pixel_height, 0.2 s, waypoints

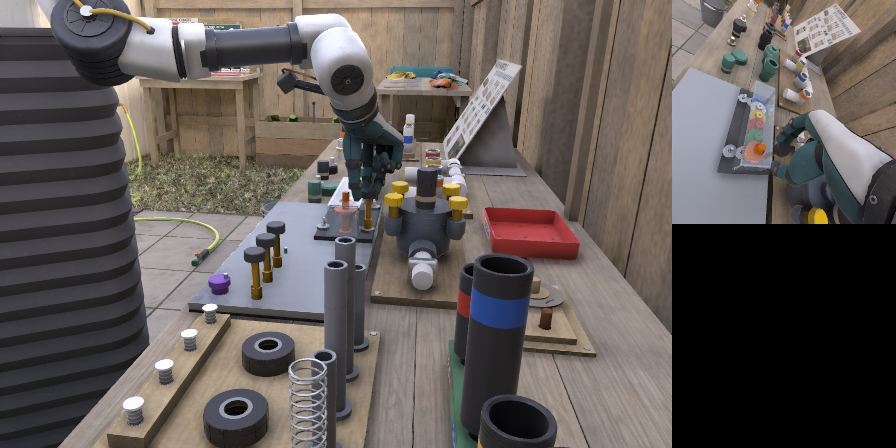R 46 229 826, -1 100 1, 50 -1 87, 32, tips 16 26 124, 25 71 126, 7 76 127, -10 40 66, -22 39 60. Base. Camera 326, 0 33 94, 100 0 0

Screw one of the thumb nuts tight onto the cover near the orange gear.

R371189096499501500494t500500500i499497500m499489498r500500500l500500500 B500500499
